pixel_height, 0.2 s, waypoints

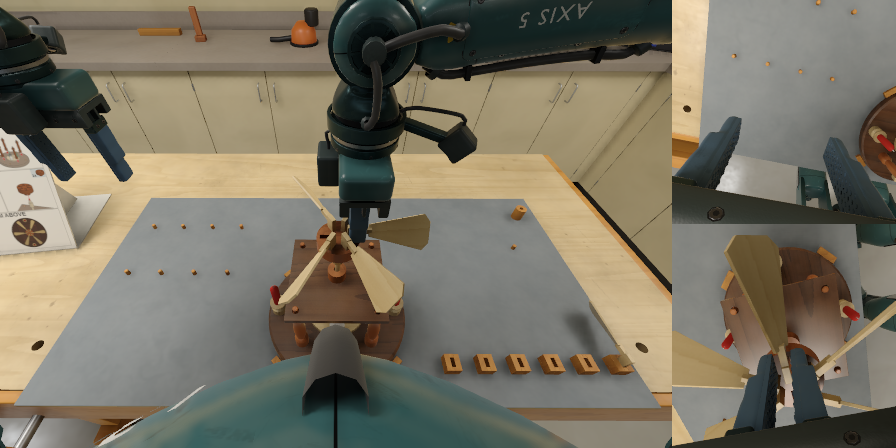R 27 266 243, 0 100 0, -1 0 -100, 13. L -329 233 316, 0 100 0, 100 0 -1, 70. Base. Head 0 47. Camera 523, 0 73 68, 100 0 0

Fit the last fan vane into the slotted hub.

R358218271500499500500 L091169291 B499500500 E502499
